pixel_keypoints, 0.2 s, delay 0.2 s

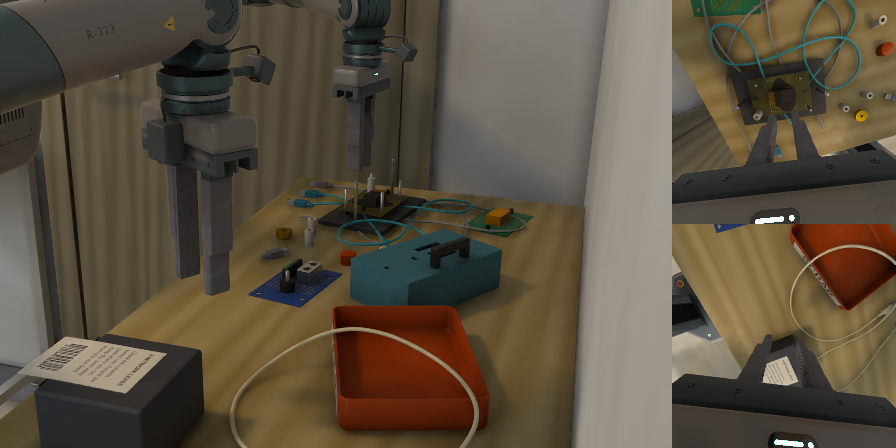R -134 49 814, -2 94 34, 67 27 -69, 42. L 41 -108 1403, -2 94 33, -46 28 -84, 25. Base. Camera 466, 2 -94 -34

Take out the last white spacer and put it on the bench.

R362398500 L537304535530408535540399534 B500500500
